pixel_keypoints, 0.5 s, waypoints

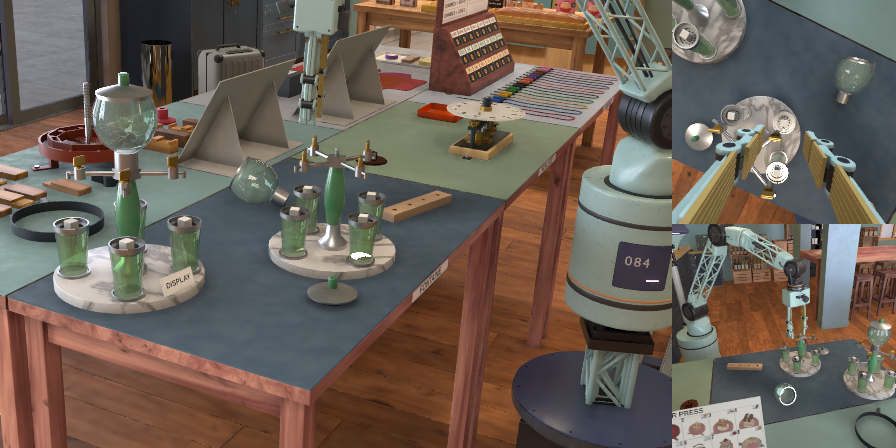R -51 -236 1872, -9 93 35, 16 -33 93, 62. Camera 738, 5 -93 -36

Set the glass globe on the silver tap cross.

R429229560425322545441302570
